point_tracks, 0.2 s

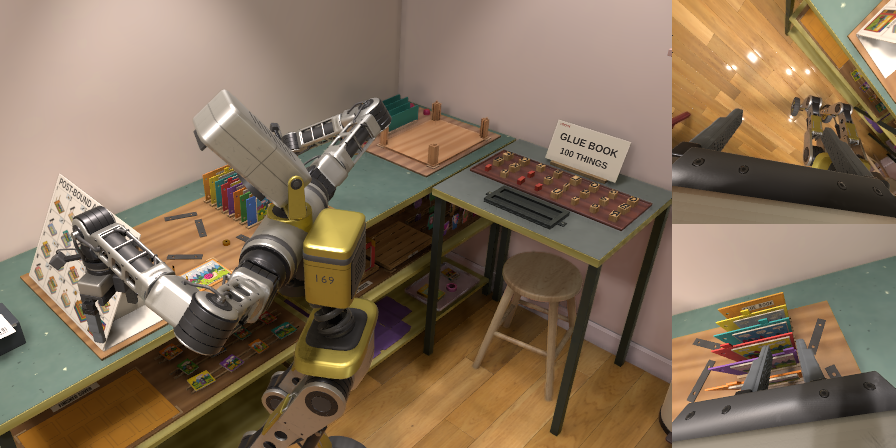R -241 -192 2231, -53 25 81, 72 -38 58, 34. L -429 180 1320, 1 84 54, 26 -52 81, 110. Base. Camera 1185, -1 -84 -54
0: (278.6, 152.7, 2.133)
1: (255.4, 167.4, 2.215)
2: (268.3, 162.0, 2.247)
10: (103.3, 265.6, 1.256)
11: (132.1, 295.2, 1.373)
12: (96.9, 337.2, 1.268)
base: (0.000, 0.000, 0.000)

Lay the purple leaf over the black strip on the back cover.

0: (278.9, 152.9, 2.140)
1: (255.4, 166.8, 2.221)
2: (268.3, 161.3, 2.253)
10: (103.3, 265.7, 1.256)
11: (132.1, 295.3, 1.373)
12: (96.8, 337.4, 1.268)
